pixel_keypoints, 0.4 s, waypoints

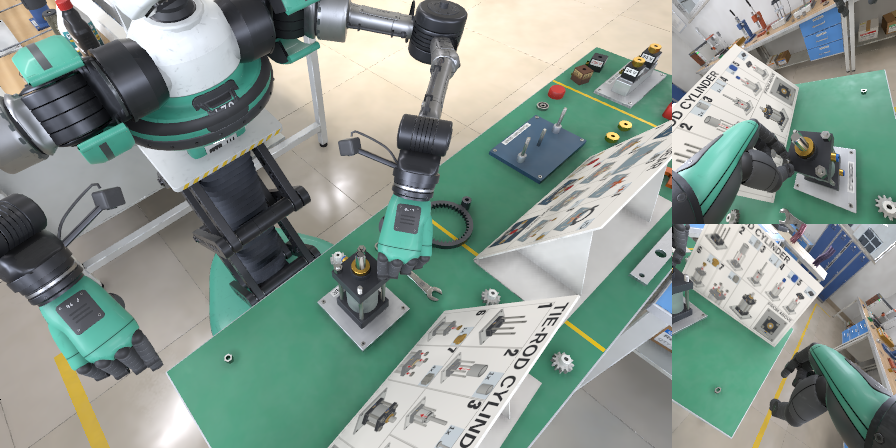R -255 166 549, 6 59 81, 71 54 -45, 21, tips 15 21 124, 15 72 125, 6 43 74, -10 40 66, -21 39 59. L 79 71 671, -6 58 81, 17 -79 58, 0, tips 15 -38 124, 16 -58 125, 7 -44 65, -10 -41 57, -22 -41 52. Base. Camera 733, -8 -60 -80

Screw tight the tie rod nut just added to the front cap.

R262630499302670499317701499t500500500i500500500m500500500r500500500l500500500 L559507493550559498544573500t508453468i511547466m500500498r499499499l500499499
